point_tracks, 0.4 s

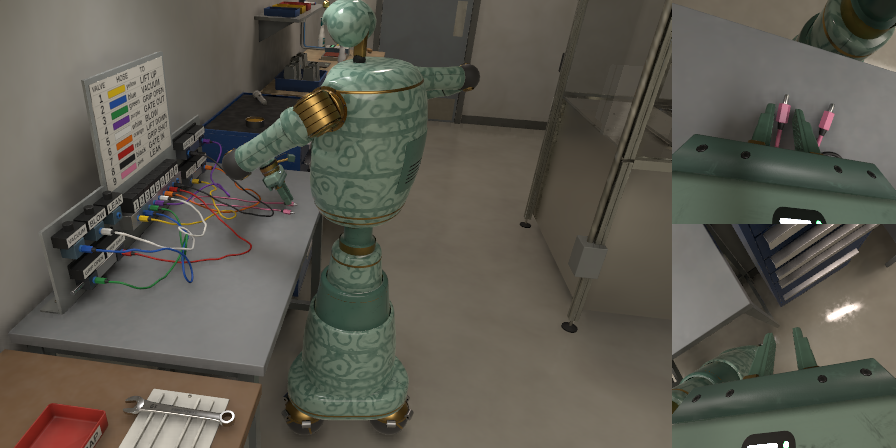R 135 -351 2094, -48 64 61, 46 -41 79, 26. L -173 -89 1845, 45 81 37, -10 46 -88, 26. Base. Camera 827, 5 -88 -47
0: (383.0, 116.3, 2.021)
1: (365.4, 140.0, 2.076)
2: (369.8, 136.9, 2.112)
10: (271.4, 170.9, 1.800)
11: (286.7, 201.3, 1.825)
12: (289.0, 196.1, 1.865)
base: (0.000, 0.000, 0.000)

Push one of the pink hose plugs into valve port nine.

10: (271.5, 173.3, 1.803)
11: (286.8, 203.7, 1.828)
12: (289.1, 198.4, 1.868)
base: (0.000, 0.000, -0.001)
